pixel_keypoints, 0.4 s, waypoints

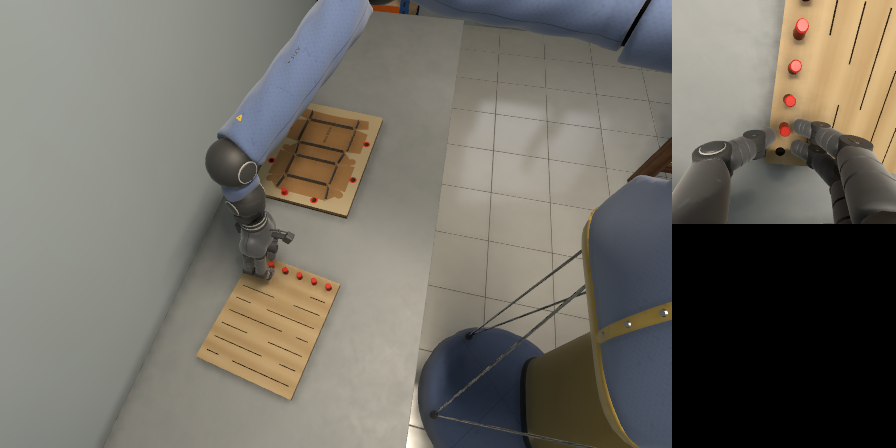R -173 95 955, 2 56 83, -30 79 -53, 19, tips 0 -22 177, 15 21 178, -15 20 178. Base. Camera 904, -4 -50 -86

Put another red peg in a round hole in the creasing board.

R423517500433549495429560505t500509500i500491500m500491501 B500500500
